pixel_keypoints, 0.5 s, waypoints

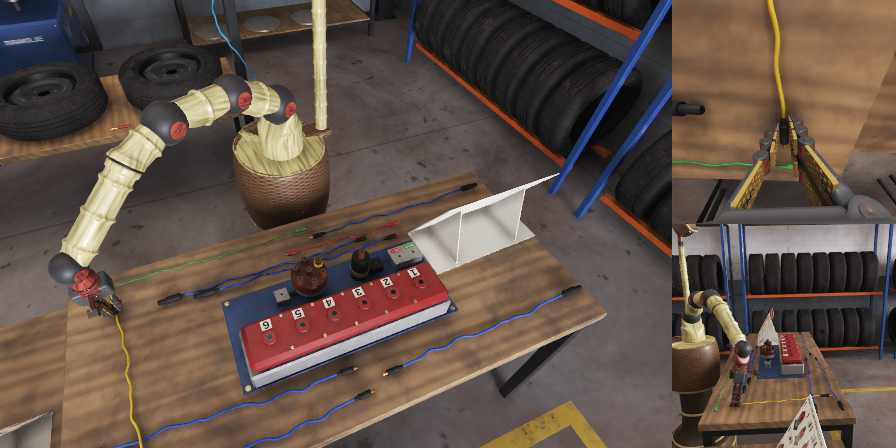R -666 250 1152, -11 52 84, -88 35 -33, 14. Base. Camera 1059, 1 -66 -75

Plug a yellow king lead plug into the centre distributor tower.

R260590480281612479274617482
